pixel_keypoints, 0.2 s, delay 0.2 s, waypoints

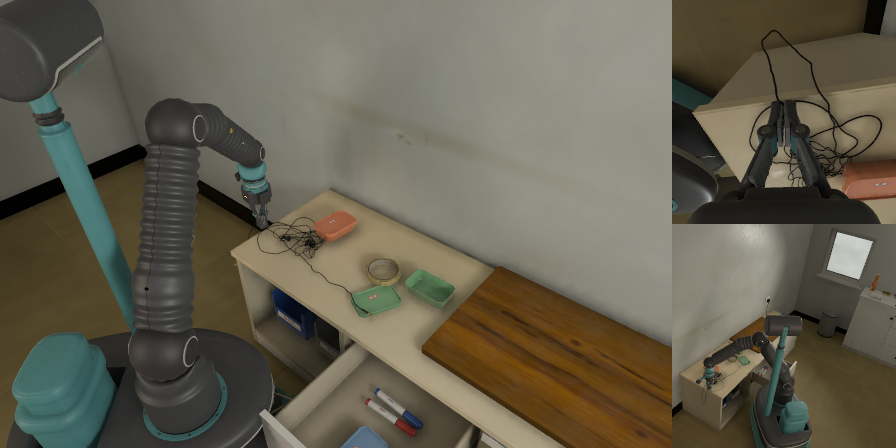R -218 -5 1415, 5 79 61, 76 -42 49, 0. Camera 1282, -4 -79 -61

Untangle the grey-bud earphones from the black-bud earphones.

R413436508416488508421485507
